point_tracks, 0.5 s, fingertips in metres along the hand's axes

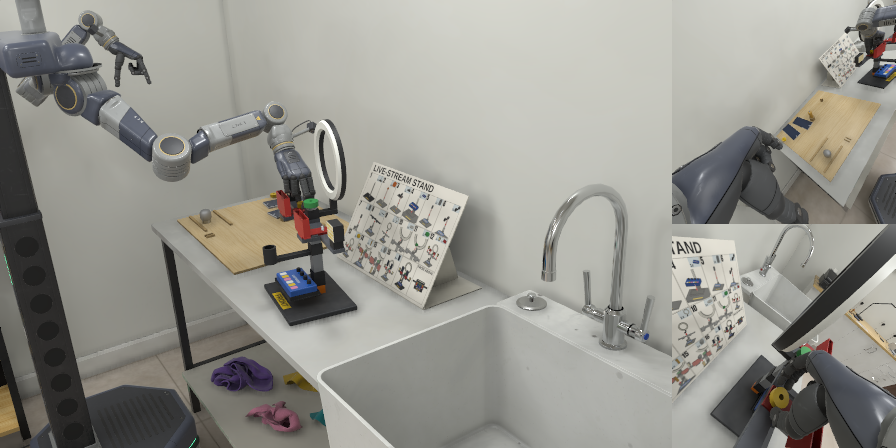R -87 -59 1815, 7 93 35, 45 29 -84, 31, tips 14 24 124, 23 70 125, 7 70 125, -10 40 63, -21 40 57. L -682 -478 2326, 9 98 18, -99 10 -6, 62, tips 15 5 124, 15 -99 126, 6 -44 74, -10 -40 66, -21 -40 59. Base. Camera 828, -8 -93 -36
0: (297.5, 156.2, 1.773)
1: (297.7, 198.0, 1.837)
2: (305.8, 203.0, 1.794)
3 thumb: (0.014, 0.024, 0.124)
4 index: (0.023, 0.070, 0.125)
5 middle: (0.007, 0.070, 0.125)
6 ring: (-0.010, 0.040, 0.063)
7 little: (-0.021, 0.040, 0.057)
10: (127.2, 44.1, 2.304)
11: (120.0, 81.8, 2.323)
12: (144.6, 79.7, 2.328)
13 thumb: (0.015, 0.005, 0.124)
14 index: (0.015, -0.099, 0.126)
15 middle: (0.006, -0.044, 0.074)
16 ring: (-0.010, -0.040, 0.066)
17 little: (-0.021, -0.040, 0.059)
base: (0.000, 0.000, 0.000)

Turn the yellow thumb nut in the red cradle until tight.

0: (297.0, 156.4, 1.773)
1: (293.1, 200.9, 1.818)
2: (309.8, 200.2, 1.812)
3 thumb: (0.015, 0.029, 0.125)
4 index: (0.023, 0.066, 0.126)
5 middle: (0.007, 0.066, 0.125)
6 ring: (-0.010, 0.040, 0.066)
7 little: (-0.021, 0.039, 0.060)
10: (127.1, 44.0, 2.303)
11: (120.0, 81.7, 2.323)
12: (144.4, 79.6, 2.328)
15 middle: (0.006, -0.043, 0.073)
